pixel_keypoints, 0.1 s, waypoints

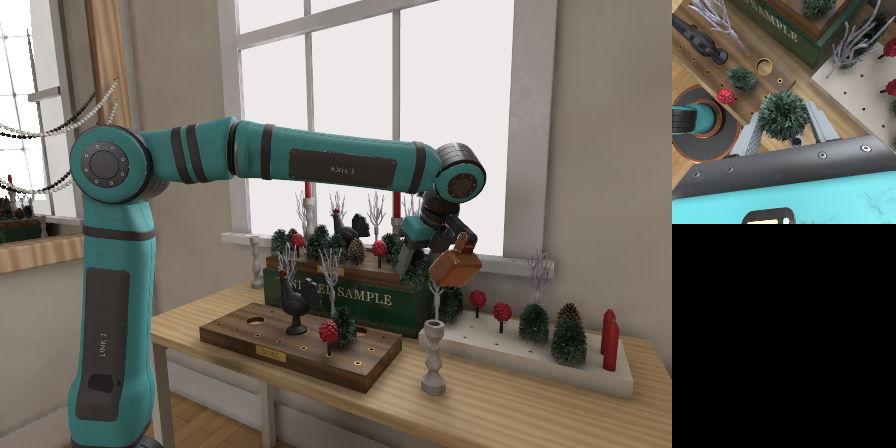R 166 88 758, -17 79 59, 92 -8 38, 58. Camera 445, -2 -99 -15

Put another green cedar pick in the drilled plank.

R552547488521614489552606488
